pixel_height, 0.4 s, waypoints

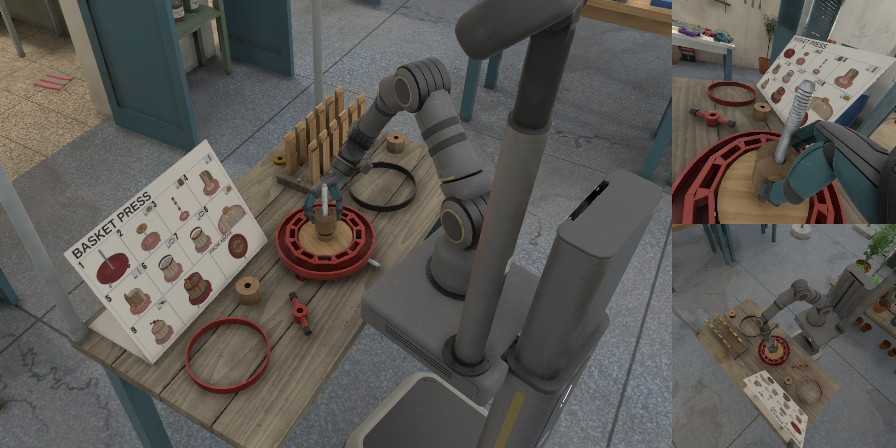R -29 1004 1039, 7 88 -47, -99 -1 -15, 46, tips 13 10 104, 17 68 105, 4 69 105. Base. Camera 1108, 0 70 71, 100 0 0

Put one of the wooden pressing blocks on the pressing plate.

R324220094499500500485t500506500i500496500m500498500 B500500500
